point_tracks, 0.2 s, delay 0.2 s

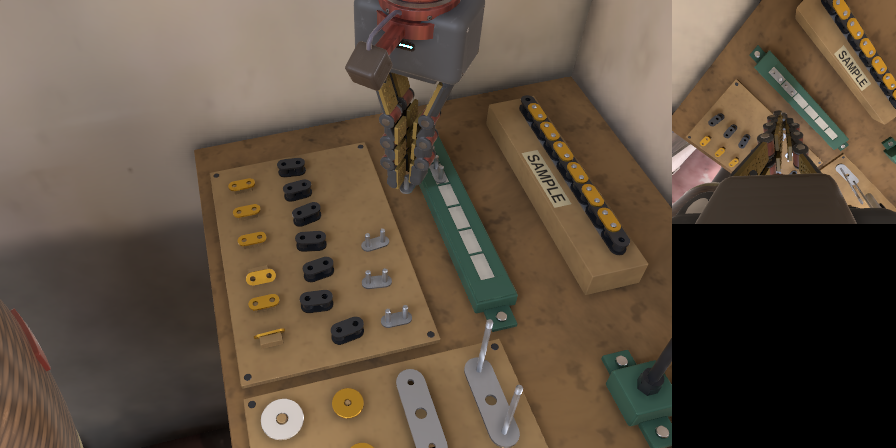R 72 -59 632, 5 64 76, 88 34 -34, 4. Base. Camera 1281, -6 -64 -76
0: (415.0, 58.0, 0.540)
1: (398.4, 158.3, 0.636)
2: (420.9, 165.8, 0.628)
base: (0.000, 0.000, 0.000)

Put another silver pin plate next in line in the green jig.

0: (451.9, 54.4, 0.545)
1: (430.9, 159.2, 0.636)
2: (451.5, 157.8, 0.636)
